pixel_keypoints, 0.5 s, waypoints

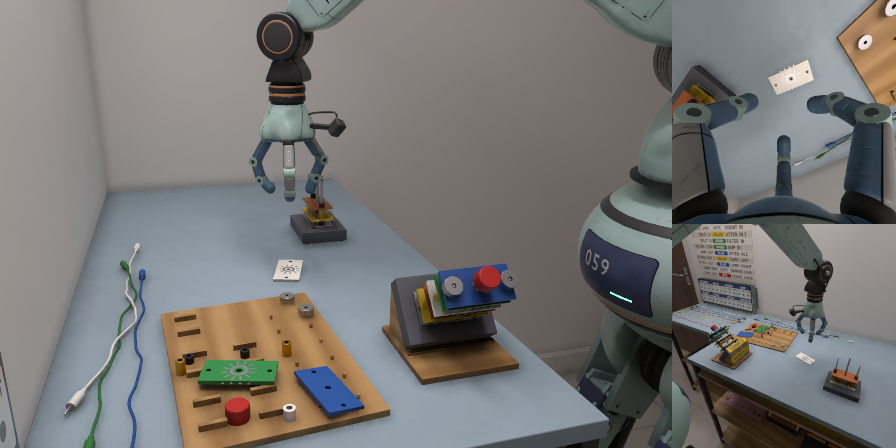R -79 -55 1001, 0 95 31, -82 18 -55, 60, tips 0 -40 143, 32 18 139, -32 18 139. Base. Camera 405, 0 -95 -32

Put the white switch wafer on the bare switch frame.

R449433500469530494430541504t500503497i498499499m502499499 B500500500
